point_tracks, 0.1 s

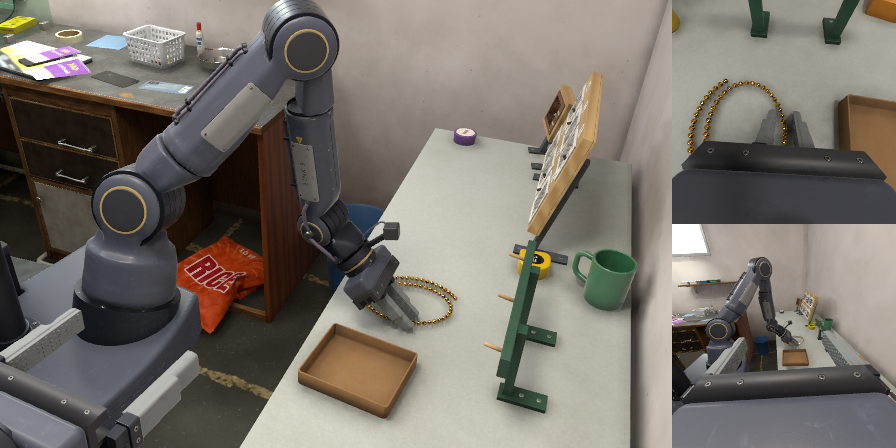R -172 100 524, 44 -43 79, 90 23 -37, 110. L 123 160 1107, 64 75 16, -38 50 -78, 22. Camera 757, 3 -83 -55
0: (-2.5, 450.5, 0.429)
1: (63.4, 322.9, 0.548)
2: (188.6, 371.3, 0.500)
10: (362.0, 264.8, 1.088)
11: (403.0, 324.1, 1.091)
12: (410.3, 309.0, 1.124)

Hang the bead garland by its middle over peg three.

0: (-2.1, 450.5, 0.429)
1: (63.7, 322.9, 0.548)
2: (188.8, 371.2, 0.500)
10: (361.7, 265.5, 1.088)
11: (404.7, 320.7, 1.099)
12: (408.2, 313.5, 1.115)
